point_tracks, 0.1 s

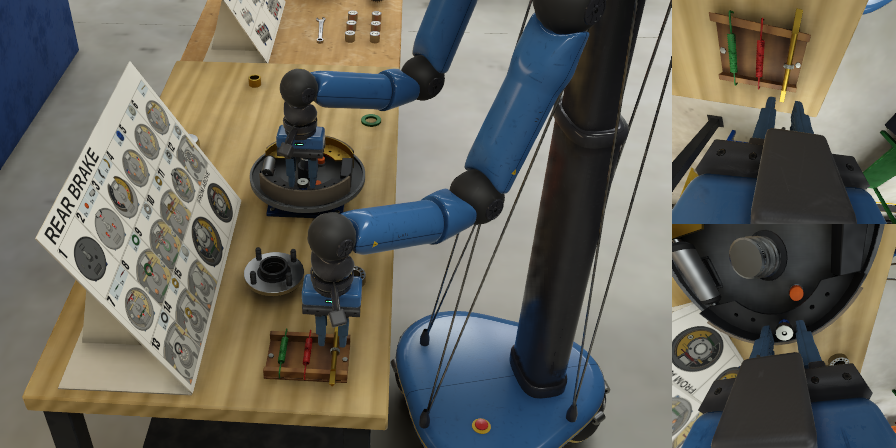R -71 -95 1821, 1 78 63, 99 6 -9, 34. L -6 193 1462, 0 78 63, 100 5 -7, 25. Base. Camera 2038, -1 -78 -63
0: (299.6, 131.2, 1.745)
1: (289.0, 177.9, 1.823)
2: (314.2, 179.4, 1.818)
10: (331.2, 284.2, 1.387)
11: (344.6, 336.1, 1.461)
12: (318.6, 334.6, 1.464)
base: (0.000, 0.000, 0.000)

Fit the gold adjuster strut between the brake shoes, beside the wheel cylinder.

0: (300.5, 121.6, 1.735)
1: (288.9, 169.3, 1.812)
2: (314.3, 171.0, 1.807)
10: (330.8, 291.6, 1.401)
11: (344.1, 342.7, 1.475)
12: (318.3, 341.2, 1.478)
